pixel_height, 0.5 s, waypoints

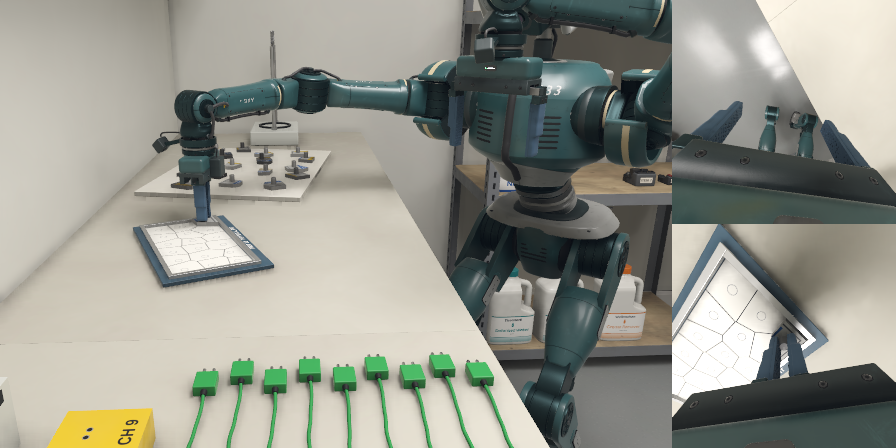R -263 359 1150, 0 100 0, 10 0 100, 11. L 228 165 877, 0 100 0, -75 0 66, 110. Base. Camera 391, 0 31 95, 100 0 0

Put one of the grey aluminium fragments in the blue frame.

R203212032500500500489 L491141226 B500500500
